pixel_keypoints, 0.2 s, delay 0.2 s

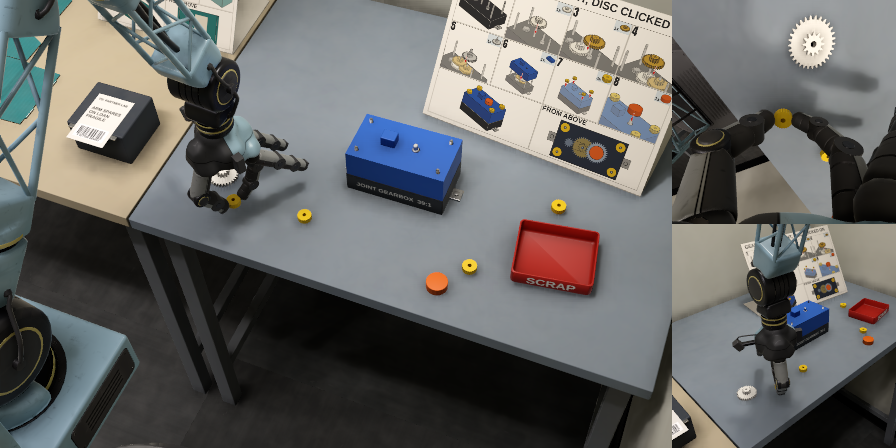R -177 -49 1594, 6 60 80, 80 -51 32, 19, tips 0 -24 175, 30 126 156, 0 19 178, -30 126 155. Base. Camera 1291, -6 -59 -80

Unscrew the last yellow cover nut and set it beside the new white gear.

R387404515392475516405467512t500508498i500500500m500485495r500499500 B500500500
